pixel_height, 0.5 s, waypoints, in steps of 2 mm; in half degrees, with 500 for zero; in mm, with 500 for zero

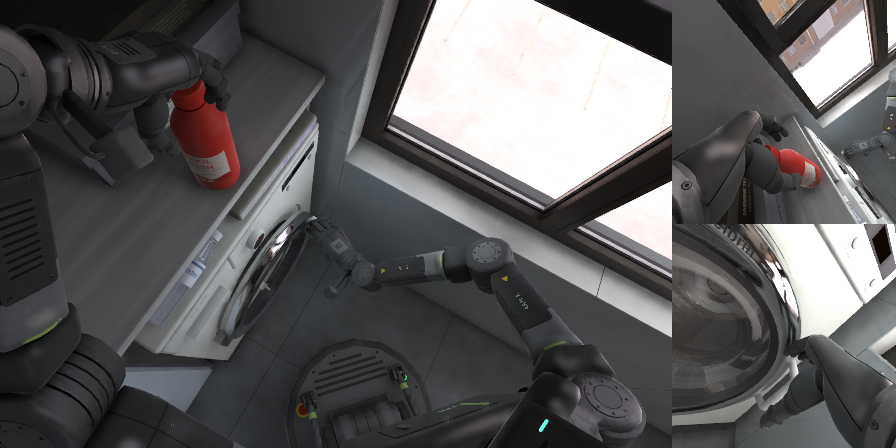R 61 1086 348, -26 91 33, -56 -42 71, 96, tips 15 -12 123, 19 99 126, 4 105 125, -12 107 122, -28 101 104. L -125 381 263, 7 99 10, -56 12 -82, 60, tips 15 -9 124, 24 -85 126, 6 -84 125, -10 -41 66, -21 -39 59. Camera 1699, 10 93 35, 99 -10 0

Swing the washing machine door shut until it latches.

R313240306499499500500t500500500i505512496m500502499r500500500l499503498 L193121659500500500499t500500500i500500500m500500500r500500499l500500500
